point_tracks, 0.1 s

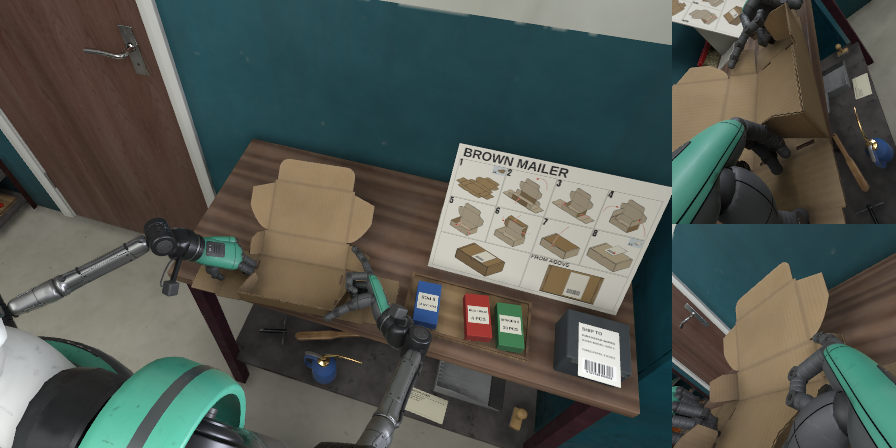R -3 136 1040, -94 -6 33, 25 -79 56, 96, tips 15 -31 114, 20 38 69, 5 154 101, -10 40 66, -21 39 60. L -238 118 1097, 2 46 89, -100 9 -3, 48, tips 16 -16 125, 23 -85 126, 6 -72 124, -10 -40 65, -21 -39 59. Base. Camera 1737, -1 -61 -79
0: (386.7, 290.5, 1.000)
1: (326.7, 307.9, 1.007)
2: (339.9, 262.5, 1.072)
3: (0.015, -0.031, 0.114)
4: (0.020, 0.038, 0.069)
5: (0.005, 0.154, 0.101)
6: (-0.010, 0.040, 0.066)
7: (-0.021, 0.039, 0.060)
10: (220.8, 253.0, 0.991)
11: (218.3, 275.3, 1.096)
12: (247.4, 272.5, 1.098)
13: (0.016, -0.016, 0.125)
14: (0.023, -0.085, 0.126)
15: (0.006, -0.072, 0.124)
16: (-0.010, -0.040, 0.065)
17: (-0.021, -0.039, 0.059)
base: (0.000, 0.000, 0.000)

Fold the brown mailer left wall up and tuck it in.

0: (384.6, 287.3, 1.010)
1: (326.0, 307.6, 1.012)
2: (336.3, 262.3, 1.079)
3: (0.015, -0.030, 0.115)
5: (0.003, 0.156, 0.097)
10: (221.8, 257.3, 1.003)
11: (222.2, 278.5, 1.108)
12: (242.6, 276.7, 1.111)
13: (0.017, -0.041, 0.119)
14: (0.023, -0.076, 0.126)
15: (0.006, -0.065, 0.122)
16: (-0.010, -0.040, 0.062)
17: (-0.021, -0.039, 0.056)
